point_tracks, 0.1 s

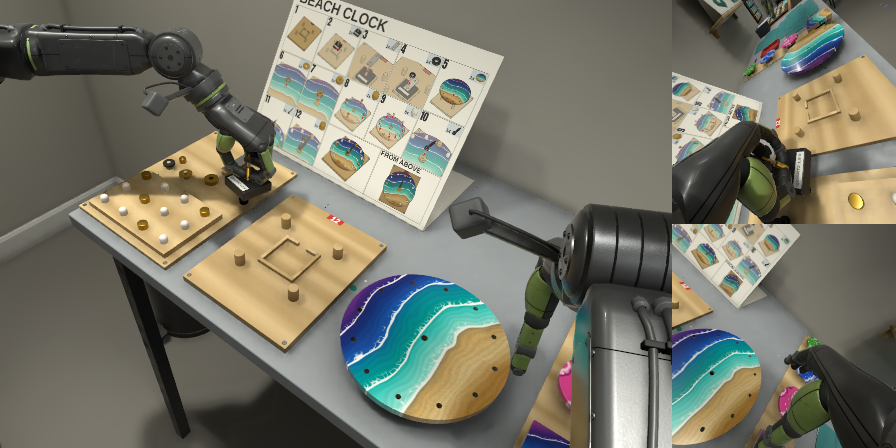R 206 101 521, -6 74 68, 47 -58 67, 96, tips 15 -12 123, 21 106 124, 4 106 125, -13 107 122, -28 104 102. L -140 -72 822, -3 74 67, -96 -21 19, 0, tips 18 -36 106, 21 -54 108, 6 -45 63, -10 -42 57, -22 -42 51. Base. Camera 571, 6 -73 -68
0: (576.5, 237.0, 0.440)
1: (519.6, 361.3, 0.482)
2: (542.3, 282.7, 0.560)
3: (0.015, -0.012, 0.123)
4: (0.021, 0.106, 0.124)
5: (0.004, 0.106, 0.125)
6: (-0.013, 0.107, 0.122)
7: (-0.028, 0.104, 0.102)
10: (242.9, 114.8, 0.742)
11: (244.4, 178.0, 0.824)
12: (255.6, 180.3, 0.820)
13: (0.018, -0.036, 0.106)
14: (0.021, -0.054, 0.108)
15: (0.006, -0.045, 0.063)
16: (-0.010, -0.042, 0.057)
17: (-0.022, -0.042, 0.051)
base: (0.000, 0.000, 0.000)

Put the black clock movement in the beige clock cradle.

0: (576.6, 236.9, 0.440)
1: (519.7, 361.2, 0.482)
2: (542.4, 282.6, 0.560)
10: (255.7, 129.0, 0.714)
11: (256.6, 193.3, 0.796)
12: (268.3, 195.7, 0.792)
13: (0.019, -0.043, 0.102)
14: (0.021, -0.047, 0.103)
15: (0.006, -0.044, 0.063)
16: (-0.011, -0.042, 0.057)
17: (-0.021, -0.042, 0.051)
